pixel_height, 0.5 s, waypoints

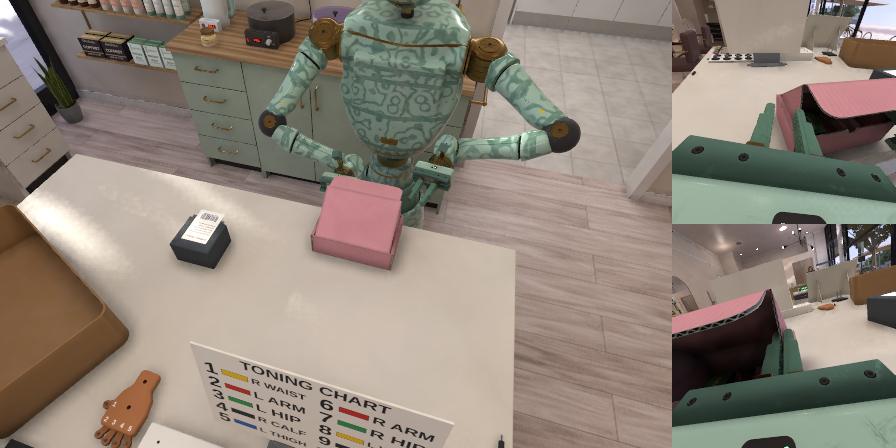R -29 839 812, -33 -16 -93, -95 4 32, 2. L 221 800 782, -54 17 -82, -81 17 56, 25. Base. Camera 938, -1 76 65, 100 1 0

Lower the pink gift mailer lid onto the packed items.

R327201098499500500498 L412185196533554448520 B500500500
